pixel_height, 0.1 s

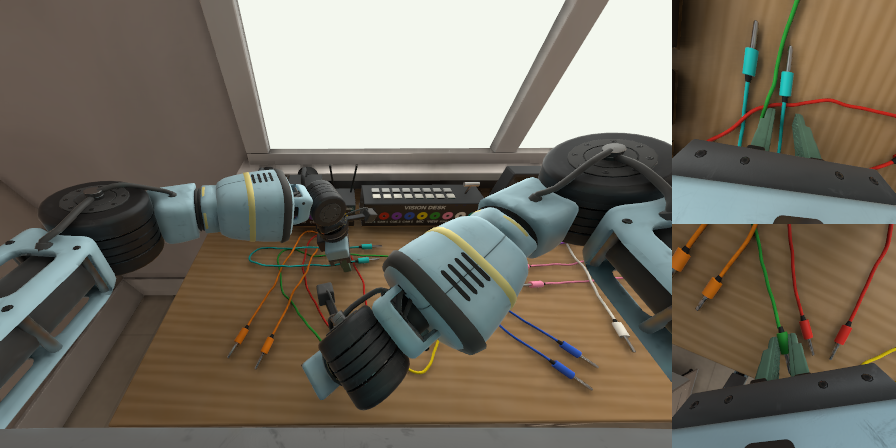R -6 460 116, -16 96 23, 81 -1 59, 13. L 27 489 340, 24 97 1, 4 0 -100, 26. Base. Head 0 46. Camera 504, 0 72 70, 100 0 0

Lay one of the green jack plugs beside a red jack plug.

R322370024499510500487 L345261014500500500500 B500500500
